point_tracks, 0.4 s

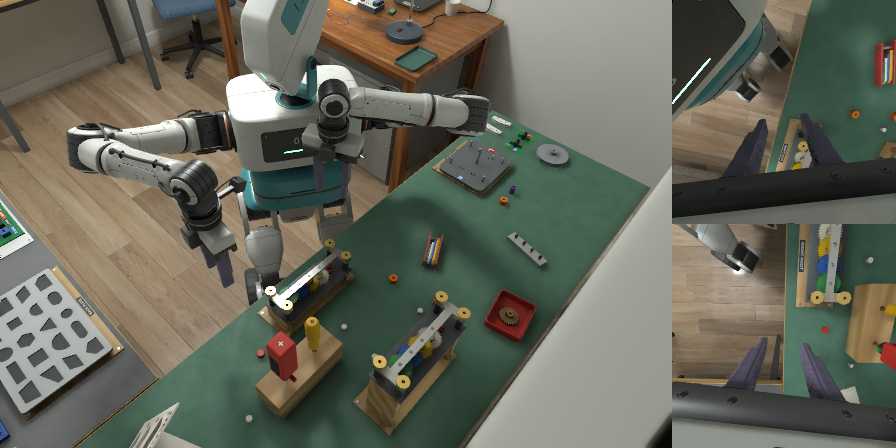R -243 99 1007, -2 65 76, 63 59 -50, 52. L -10 -86 1171, -2 65 76, 94 28 -22, 52. Base. Camera 1029, 2 -65 -76
0: (208.4, 233.6, 0.916)
1: (210.3, 259.3, 1.025)
2: (227.8, 281.2, 0.989)
10: (331.7, 149.8, 1.080)
11: (344.9, 191.5, 1.163)
12: (317.3, 183.7, 1.179)
base: (0.000, 0.000, 0.000)

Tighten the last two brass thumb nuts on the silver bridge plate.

done
